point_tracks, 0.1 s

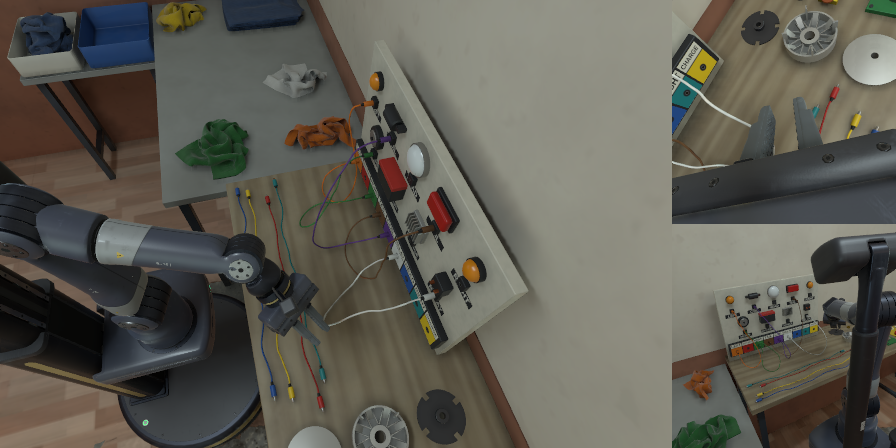R -36 218 737, 56 71 42, -56 70 -44, 23. Base. Camera 925, 4 -52 -86
0: (279.9, 294.1, 0.686)
1: (323.4, 322.9, 0.746)
2: (311.1, 340.6, 0.727)
base: (0.000, 0.000, 0.000)

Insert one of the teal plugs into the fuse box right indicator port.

0: (284.7, 297.7, 0.701)
1: (324.0, 332.2, 0.754)
2: (309.2, 347.7, 0.737)
